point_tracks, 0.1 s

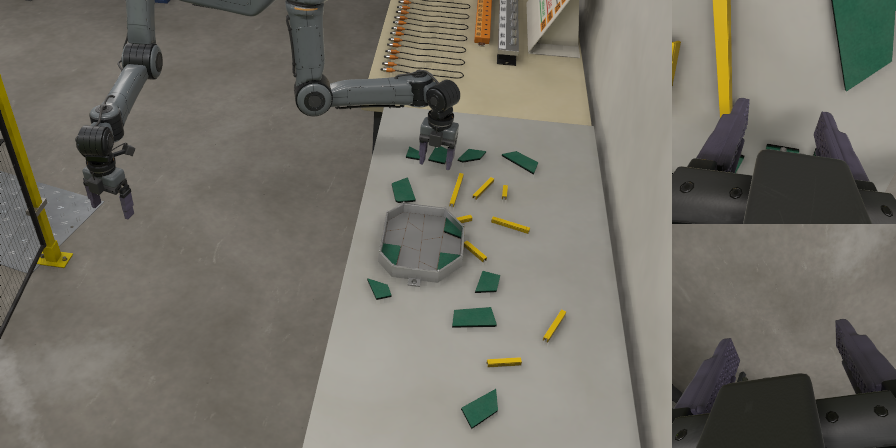R -578 -43 1928, -1 75 66, -91 -28 31, 94. L 277 -174 2068, 0 76 65, -94 -23 26, 64. Base. Camera 1301, 1 -75 -66
0: (101.9, 169.0, 1.849)
1: (129.3, 212.3, 1.910)
2: (93.5, 200.2, 1.946)
10: (439.0, 123.7, 1.989)
11: (420.2, 157.1, 2.079)
12: (449.8, 163.3, 2.057)
base: (0.000, 0.000, 0.000)

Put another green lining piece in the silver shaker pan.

0: (102.0, 169.1, 1.848)
1: (129.3, 212.3, 1.910)
2: (93.5, 200.2, 1.946)
10: (442.5, 111.2, 2.035)
11: (424.3, 144.0, 2.126)
12: (453.1, 150.4, 2.103)
